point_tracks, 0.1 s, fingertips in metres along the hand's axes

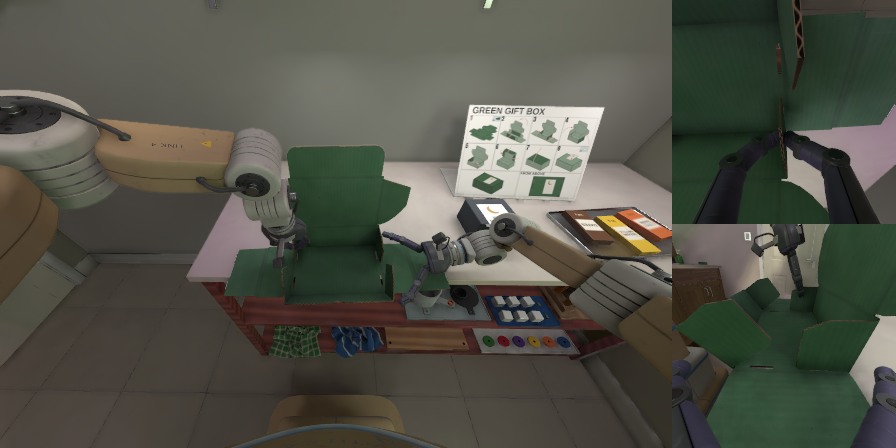R 133 105 579, -96 20 17, -3 -71 70, 126, tips 0 -102 126, 0 102 129. L -111 57 578, -1 41 91, -100 2 -2, 0, tips 0 6 145, 0 -8 146. Base. Head 0 45. Camera 1313, 0 -70 -71
0: (434.9, 255.4, 0.559)
1: (392.5, 289.9, 0.528)
2: (381.7, 242.0, 0.630)
3 thumb: (0.000, -0.102, 0.126)
4 index: (0.000, 0.102, 0.129)
10: (282.5, 226.6, 0.469)
11: (288.1, 245.1, 0.578)
12: (295.9, 245.0, 0.579)
13 thumb: (0.000, 0.006, 0.145)
14 index: (0.000, -0.008, 0.146)
base: (0.000, 0.000, 0.000)
head: (0.001, 0.787)

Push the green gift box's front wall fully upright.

0: (424.9, 255.8, 0.560)
1: (382.1, 290.1, 0.530)
2: (373.1, 242.3, 0.632)
10: (282.6, 227.4, 0.471)
11: (288.1, 246.0, 0.580)
12: (296.0, 245.8, 0.581)
13 thumb: (0.000, -0.006, 0.139)
14 index: (0.000, 0.010, 0.137)
